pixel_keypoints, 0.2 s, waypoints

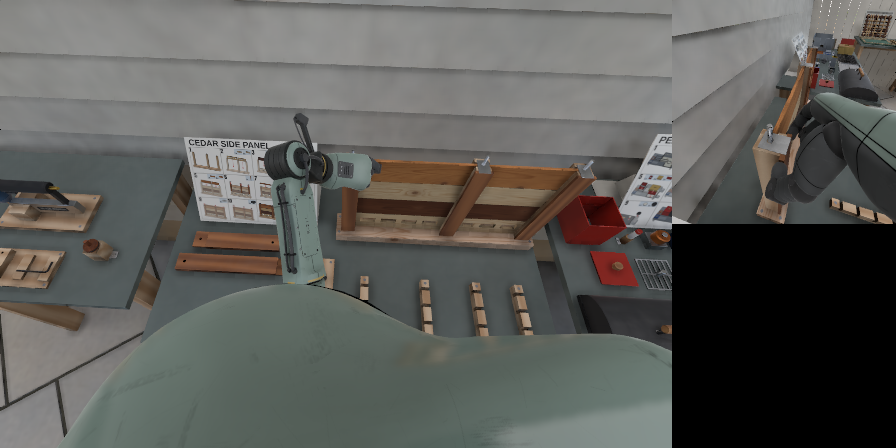R 41 -138 840, 4 -4 100, 100 6 -4, 25, tips 22 25 129, 22 86 131, 8 54 76, -13 51 67. Base. Head -24 60. Camera 1688, 0 -50 -87

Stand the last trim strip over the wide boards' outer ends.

R515409499508419499523419499t499500500i500499500m500500500r500498502 B500500500 E503500
